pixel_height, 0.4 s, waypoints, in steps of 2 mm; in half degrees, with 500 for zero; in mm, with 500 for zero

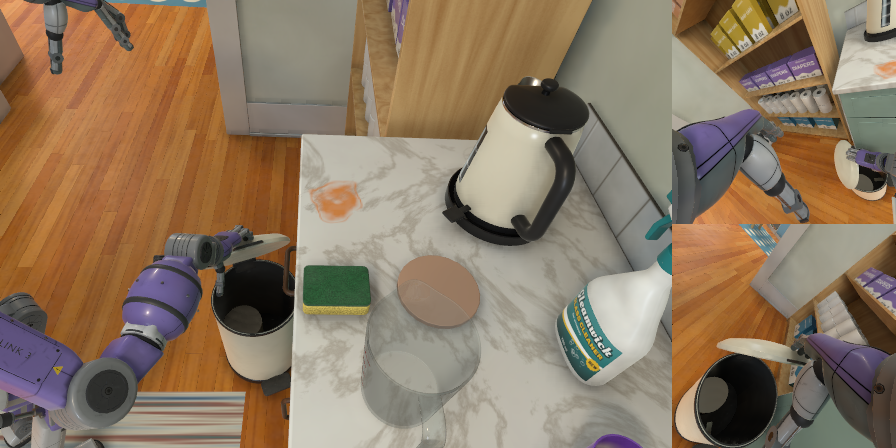R -193 889 605, 21 98 -3, 17 -1 99, 96, tips 15 -33 110, 21 126 110, 4 127 111, -13 127 108. L -371 397 674, 0 100 0, -69 0 -72, 96, tips 15 12 123, 21 -106 124, 4 -106 125, -13 -107 122. Camera 1448, 5 76 64, 100 -6 0

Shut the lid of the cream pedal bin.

R224277294500500500500t500500500m500500500r500500500 L091053526
